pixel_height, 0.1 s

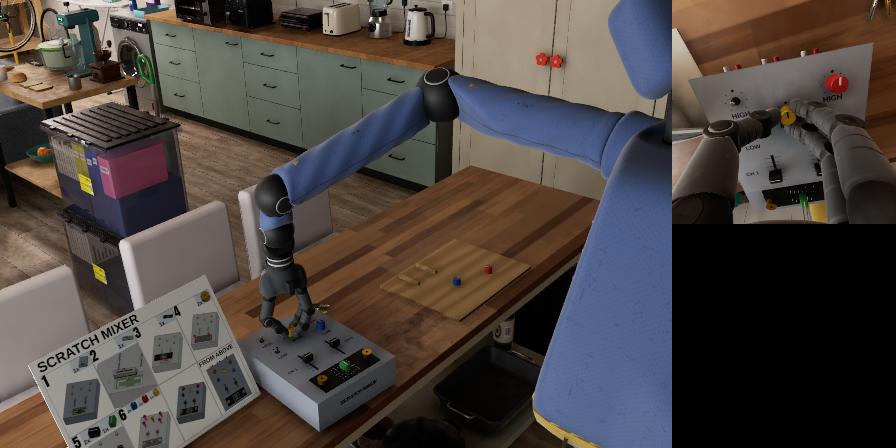R -157 986 1428, 3 100 3, 89 -4 46, 5, tips 0 -14 175, 15 16 177, -15 11 177. Base. Camera 1087, -2 45 89, 100 5 0

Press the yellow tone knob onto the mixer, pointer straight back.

R288328097500500500502t500498500i500501500m500502500 B500500500
